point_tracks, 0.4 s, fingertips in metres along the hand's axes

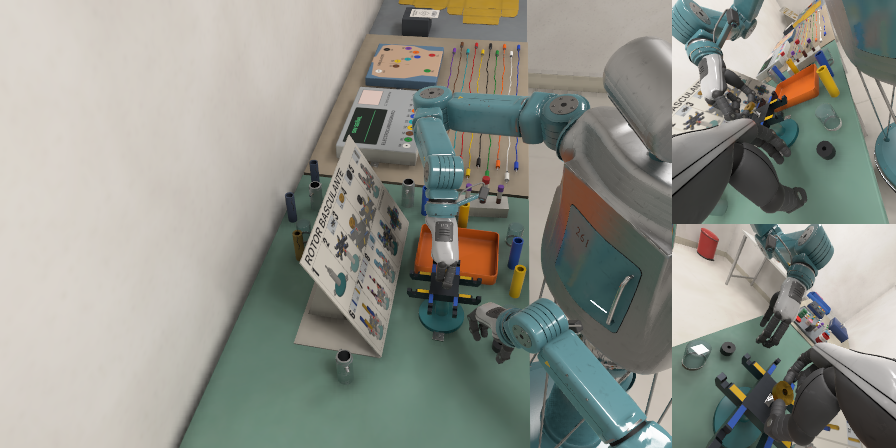R 226 112 1174, 6 73 68, -13 68 -72, 14, tips 17 26 107, 18 66 108, 6 45 64. L 299 235 1095, 5 73 68, 41 60 -69, 46, tips 15 -16 124, 23 -77 125, 6 -77 125. Base. Camera 1020, -6 -73 -68
0: (447.9, 235.5, 1.093)
1: (443.6, 270.7, 1.186)
2: (443.7, 283.1, 1.162)
3 thumb: (0.017, 0.026, 0.107)
4 index: (0.018, 0.066, 0.108)
5 middle: (0.006, 0.045, 0.064)
10: (498.1, 304.8, 1.014)
11: (499.7, 357.3, 1.073)
12: (479.4, 331.7, 1.118)
13 thumb: (0.015, -0.016, 0.124)
14 index: (0.023, -0.077, 0.125)
15 middle: (0.006, -0.077, 0.125)
base: (0.000, 0.000, 0.000)

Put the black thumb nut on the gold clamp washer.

0: (447.9, 235.6, 1.092)
1: (443.6, 271.3, 1.185)
2: (443.7, 282.5, 1.163)
3 thumb: (0.017, 0.028, 0.106)
4 index: (0.018, 0.061, 0.106)
5 middle: (0.006, 0.044, 0.065)
10: (510.1, 297.7, 1.074)
11: (508.6, 348.8, 1.131)
12: (494.1, 322.5, 1.180)
13 thumb: (0.015, -0.015, 0.125)
14 index: (0.023, -0.078, 0.125)
15 middle: (0.006, -0.078, 0.125)
